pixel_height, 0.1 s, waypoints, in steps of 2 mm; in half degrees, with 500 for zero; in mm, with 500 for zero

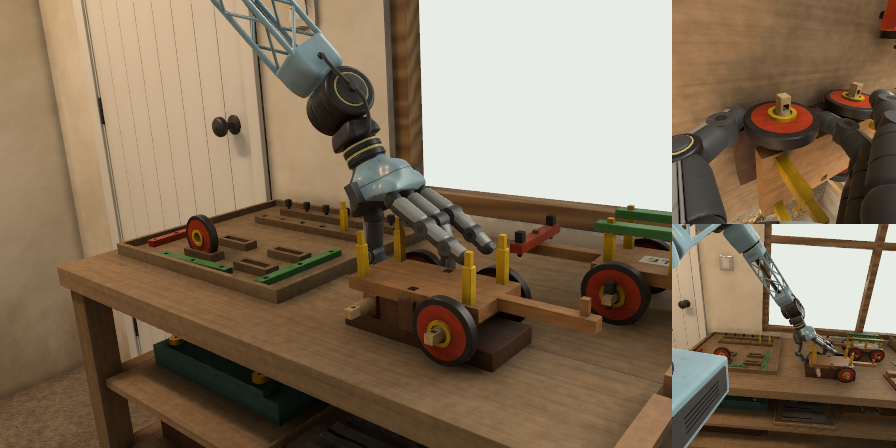R 102 306 851, 36 87 -34, 63 -50 -60, 78, tips 0 -54 176, 30 99 175, 0 47 178, -30 102 174. Camera 1181, -2 26 97, 100 6 0

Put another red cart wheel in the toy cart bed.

R420269438500500500502t500499500i500500500m500501500r500501500
